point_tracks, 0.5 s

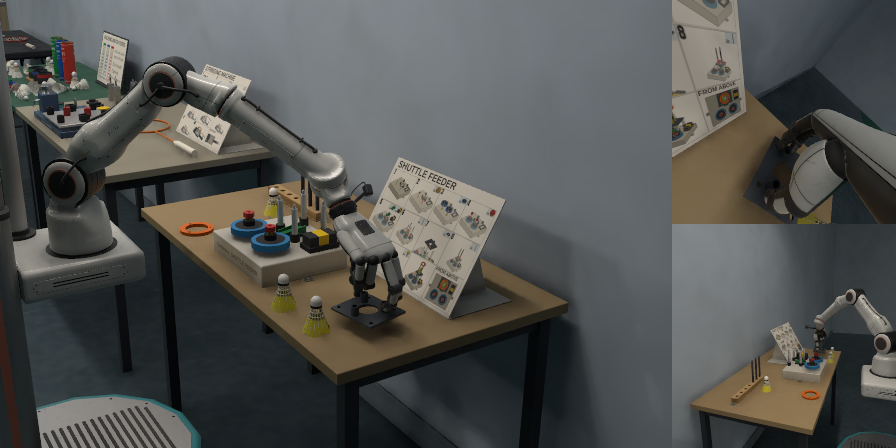R 85 162 1908, 0 94 34, 67 26 -70, 76, tips 21 17 177, 34 113 178, 8 116 178, -14 58 81, -31 59 73. Base. Camera 875, 0 -94 -35
0: (373.8, 245.3, 1.866)
1: (358.2, 288.1, 1.941)
2: (387.8, 301.6, 1.874)
3: (0.021, 0.017, 0.177)
4: (0.034, 0.113, 0.178)
5: (0.008, 0.116, 0.178)
6: (-0.014, 0.058, 0.081)
7: (-0.031, 0.059, 0.073)
base: (0.000, 0.000, 0.000)

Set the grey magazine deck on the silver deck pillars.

0: (363.8, 224.6, 1.895)
1: (347.1, 270.4, 1.953)
2: (379.0, 277.0, 1.919)
3: (0.021, 0.032, 0.175)
4: (0.033, 0.107, 0.178)
5: (0.009, 0.108, 0.177)
6: (-0.014, 0.062, 0.079)
7: (-0.031, 0.060, 0.073)
